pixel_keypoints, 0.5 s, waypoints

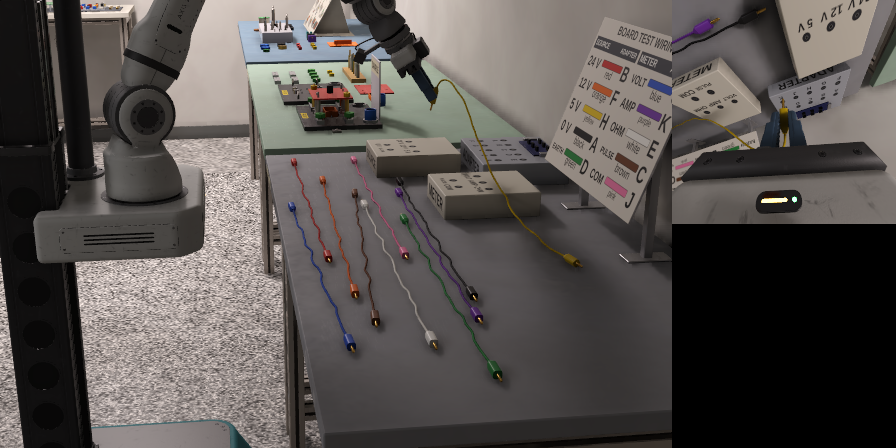R 200 -277 2055, 55 76 34, 11 -47 88, 11. Base. Camera 590, -1 -95 -32

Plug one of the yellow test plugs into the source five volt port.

R540274541578333540576330535 B500500500
